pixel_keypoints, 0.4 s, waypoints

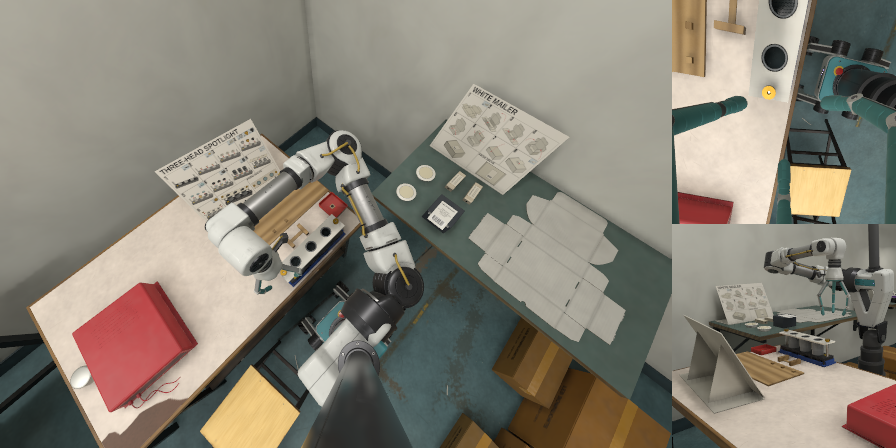R -183 161 729, -1 36 93, 45 83 -32, 90, tips 0 -51 199, 44 26 199, -44 26 200. Base. Camera 987, 0 -36 -93

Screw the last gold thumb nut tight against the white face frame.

done
